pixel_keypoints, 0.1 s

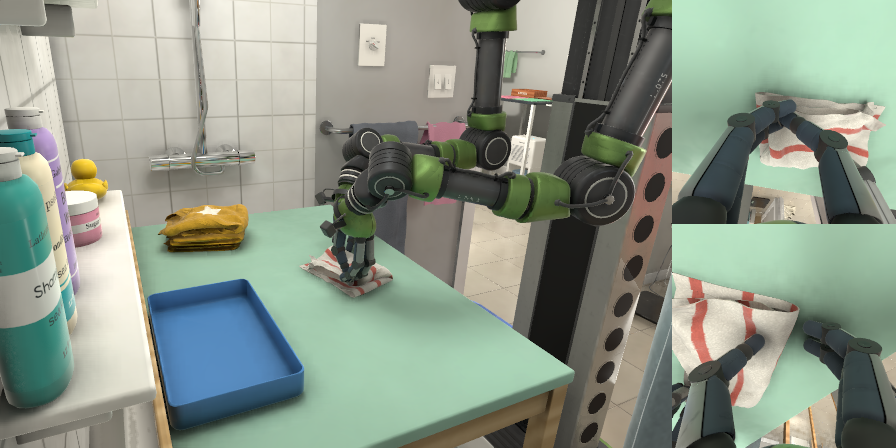R 28 61 1064, -1 96 29, 43 -26 86, 42, tips 0 -30 145, 12 29 146, -12 29 147. L 26 96 911, -7 92 37, -68 -32 66, 0, tips 0 1 145, 12 4 145, -12 -6 147. Base. Camera 1238, 3 -94 -34

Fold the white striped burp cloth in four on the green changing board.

R512462500506545503516533498t500500500i500501500m500500500 L519491491511573491518579491t500470479i500520487m500526485 B500500500
